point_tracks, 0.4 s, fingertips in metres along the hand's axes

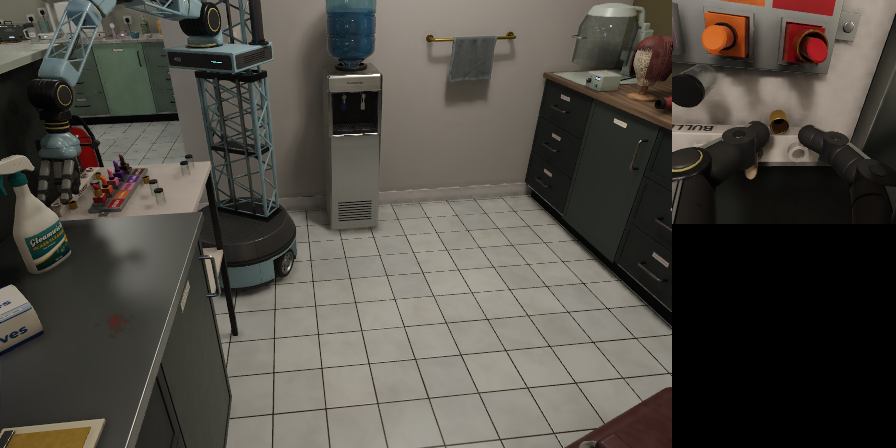R -794 -101 1342, -3 92 39, 16 39 -91, 26, tips 0 -26 176, 30 124 157, 0 24 178, -30 122 159. Base. Camera 1486, -2 -87 -50
0: (61.5, 149.8, 1.296)
1: (72.7, 186.8, 1.363)
2: (66.8, 191.7, 1.321)
3 thumb: (0.000, -0.026, 0.176)
4 index: (0.030, 0.124, 0.157)
5 middle: (0.000, 0.024, 0.178)
6 ring: (-0.030, 0.122, 0.159)
base: (0.000, 0.000, 0.000)

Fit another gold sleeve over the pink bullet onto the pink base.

0: (60.1, 153.9, 1.303)
1: (72.2, 190.6, 1.371)
2: (64.7, 195.6, 1.327)
3 thumb: (0.000, -0.027, 0.176)
4 index: (0.030, 0.125, 0.157)
5 middle: (0.000, 0.024, 0.179)
6 ring: (-0.030, 0.126, 0.156)
